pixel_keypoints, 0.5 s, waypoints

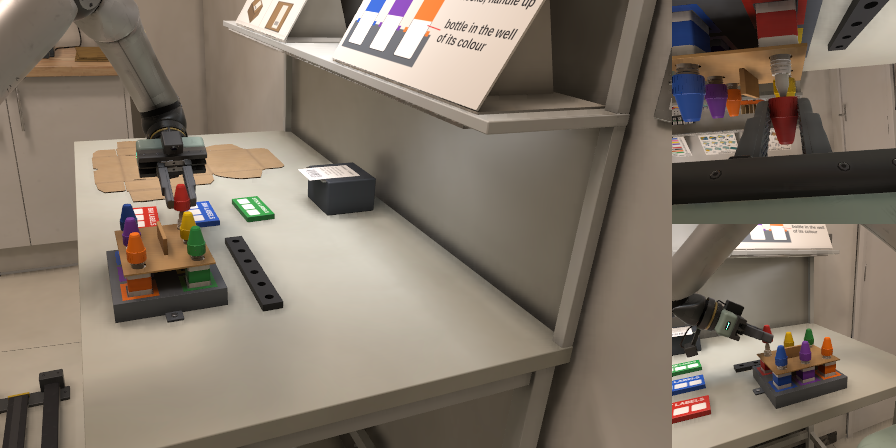R -251 -41 952, 31 77 -56, 92 -11 37, 24. Base. Camera 465, 5 -92 -39

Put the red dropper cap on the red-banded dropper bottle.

R335394505335473508357471504
